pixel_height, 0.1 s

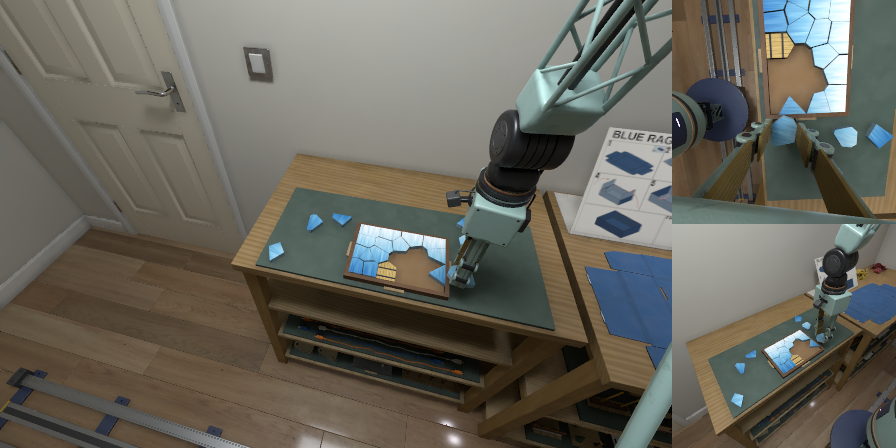R 292 584 402, 1 100 0, 42 0 91, 48. Camera 675, 0 73 68, 100 0 0

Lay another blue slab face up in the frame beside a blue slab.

R434258087500482501494
